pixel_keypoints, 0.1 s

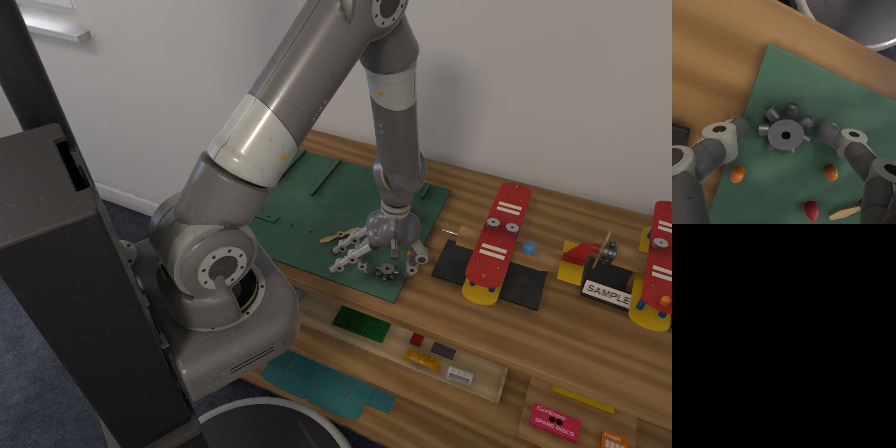R 120 102 1143, -1 74 67, -99 -8 7, 67, tips 0 -46 176, 30 125 156, 0 44 178, -30 124 157. Base. Camera 1636, -2 -74 -67

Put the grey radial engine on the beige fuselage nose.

R555508500565566501537563499t500512500i500501500m500488500r500500501
